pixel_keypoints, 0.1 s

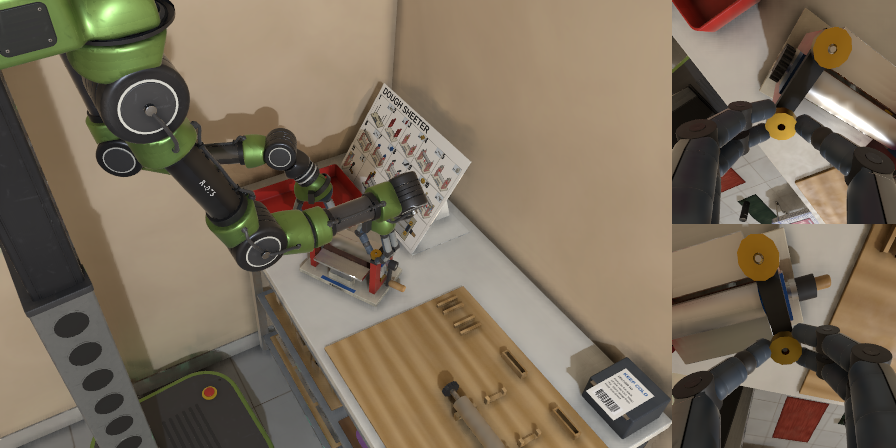R 94 68 1484, 2 73 69, 75 44 -49, 16, tips 0 -18 144, 12 15 146, -12 16 146. L -53 0 1548, 0 73 69, 99 7 -8, 17, tips 0 17 145, 12 -15 146, -12 -18 146. Base. Camera 1223, 0 -73 -69

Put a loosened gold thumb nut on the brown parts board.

R540485498534539494542542502t500513495i500492497m500491497 L476443499482499500474498499t500488496i500508497m500512495 B500500500
